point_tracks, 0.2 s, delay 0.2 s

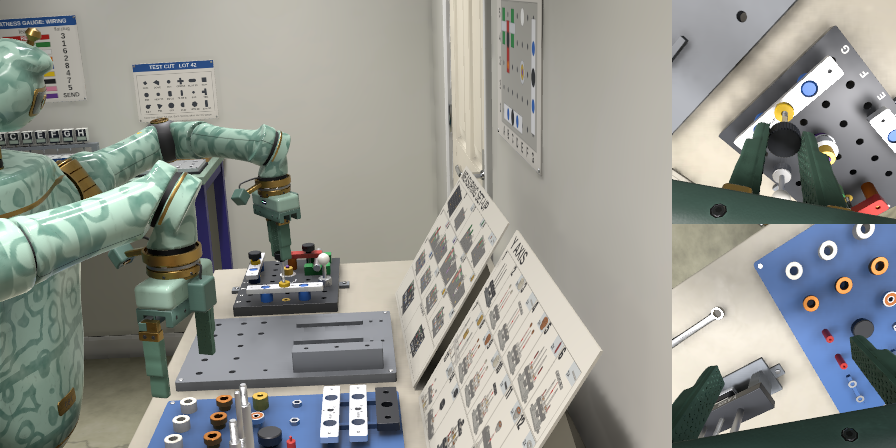R -185 172 1031, 5 96 27, 30 -28 91, 110. L -108 55 1665, 9 96 27, -53 -18 83, 26. Base. Camera 599, -6 -96 -27
0: (173.3, 271.1, 0.998)
1: (157.4, 387.9, 0.972)
2: (207.2, 342.3, 1.090)
10: (273.4, 191.9, 1.633)
11: (274.7, 248.4, 1.684)
12: (285.8, 253.2, 1.646)
base: (0.000, 0.000, 0.000)

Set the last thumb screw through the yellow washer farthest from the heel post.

0: (173.2, 271.1, 0.998)
1: (157.3, 387.9, 0.972)
2: (207.1, 342.3, 1.090)
10: (274.1, 192.3, 1.630)
11: (278.5, 250.3, 1.670)
12: (283.3, 252.4, 1.654)
